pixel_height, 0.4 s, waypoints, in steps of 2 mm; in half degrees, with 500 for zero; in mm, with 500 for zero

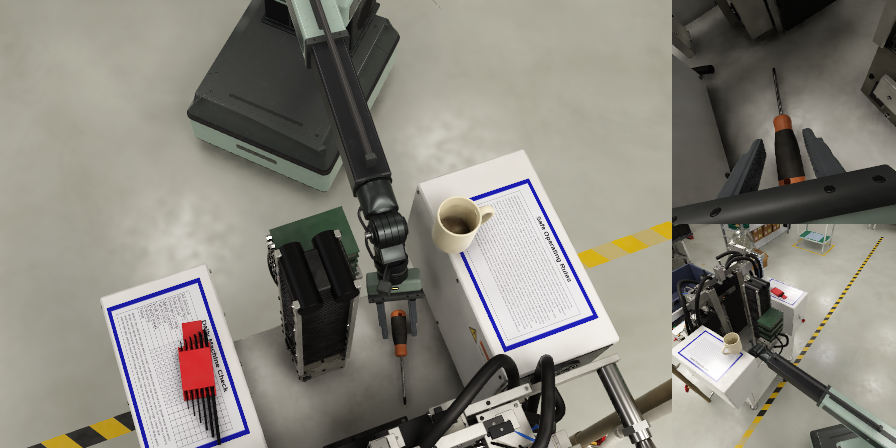R 180 1781 503, 15 81 -57, -99 14 -7, 50. Camera 2514, 2 92 39, 100 -2 0

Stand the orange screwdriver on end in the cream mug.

R398331355519502502488
